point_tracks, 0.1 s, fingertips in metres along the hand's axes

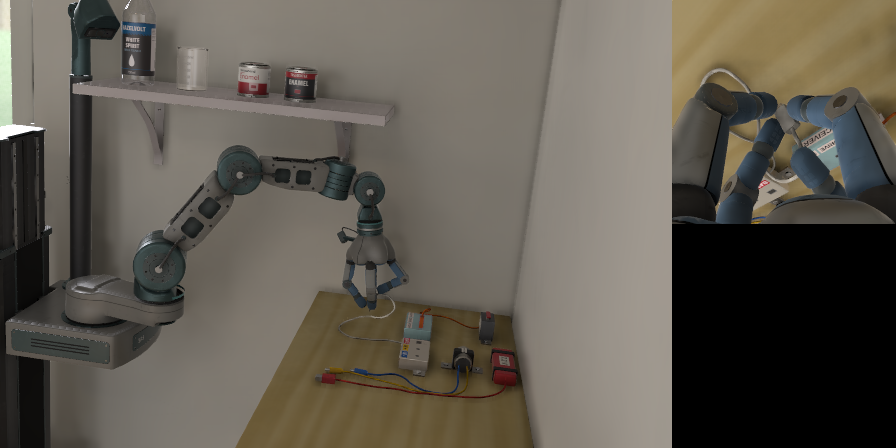R 83 175 1787, 4 97 23, 100 -2 -8, 23, tips 0 -21 158, 17 0 158, 0 21 124, -12 0 158. Base. Camera 678, 9 -96 -25
0: (369.6, 248.8, 1.760)
1: (361.6, 299.3, 1.789)
2: (380.5, 299.1, 1.786)
3 thumb: (0.000, -0.021, 0.158)
4 index: (0.017, 0.000, 0.158)
5 middle: (0.000, 0.021, 0.124)
6 ring: (-0.012, 0.000, 0.158)
base: (0.000, 0.000, 0.000)

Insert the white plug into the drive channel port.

0: (360.9, 252.4, 1.763)
1: (348.1, 301.5, 1.794)
2: (366.9, 303.0, 1.792)
3 thumb: (0.000, -0.022, 0.158)
4 index: (0.010, 0.000, 0.155)
6 ring: (-0.004, 0.000, 0.154)
